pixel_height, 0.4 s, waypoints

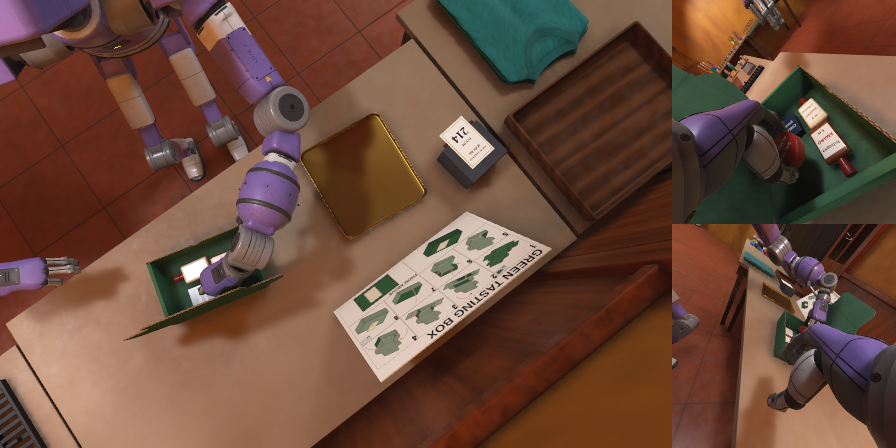R -612 1041 57, 17 98 4, 97 -17 18, 58, tips 15 11 124, 24 83 126, 6 83 125, -10 40 66. L -252 1102 36, 7 99 -15, 93 0 38, 51, tips 14 -15 124, 24 -81 125, 7 -80 125, -10 -43 56. Base. Camera 1179, 0 99 15, 100 0 0

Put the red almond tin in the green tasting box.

R058269137500500500501t500500500i500500500m500500500r500500500 L233282026500500500486t503482497i499509499m500508498r500500500 B500500500
